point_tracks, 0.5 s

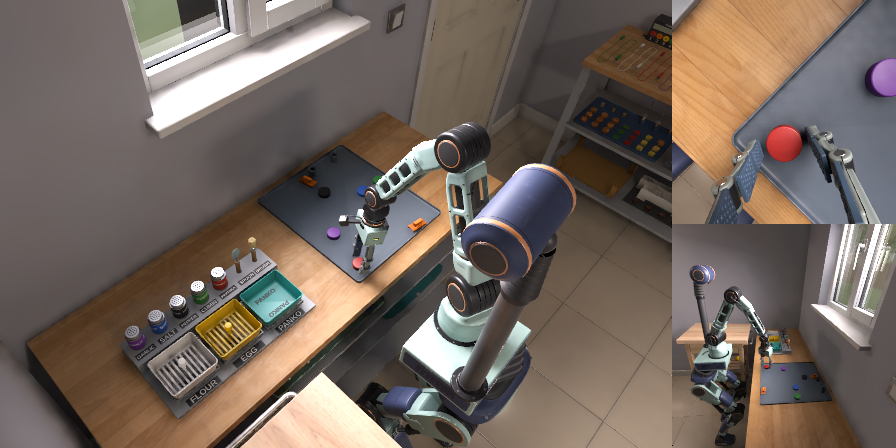R 75 110 1665, -16 67 72, -27 -74 62, 58. Base. Camera 1364, 4 -65 -76
0: (367.3, 233.1, 1.578)
1: (363.2, 268.6, 1.641)
2: (355.5, 248.9, 1.689)
base: (0.000, 0.000, 0.000)

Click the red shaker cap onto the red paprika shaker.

0: (367.3, 233.1, 1.578)
1: (362.0, 265.5, 1.649)
2: (356.6, 252.0, 1.682)
